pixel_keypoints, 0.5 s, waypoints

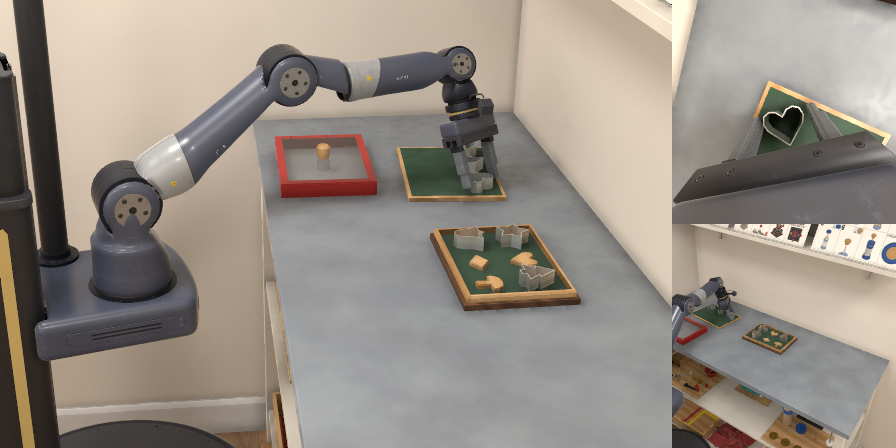R 281 -90 2150, 24 96 13, -74 27 -61, 65. Base. Camera 856, 1 -91 -42

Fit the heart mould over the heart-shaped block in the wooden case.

R628338499653422497630434502 B500500500
